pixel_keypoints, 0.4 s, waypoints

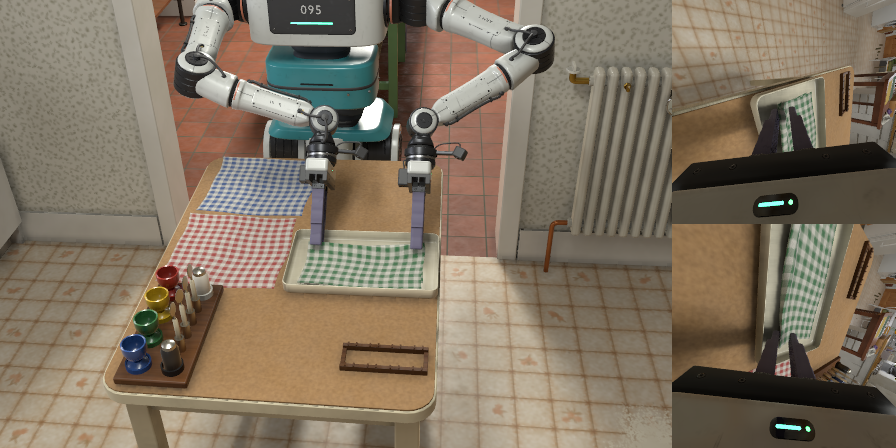R -40 34 1671, -6 99 -11, -13 -11 -98, 19. L 169 42 1644, -6 99 -12, -13 -12 -98, 20. Base. Camera 1017, -5 -82 -58

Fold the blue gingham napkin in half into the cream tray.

R484388501482472502479468502 L581393501578474502578478502 B500500500
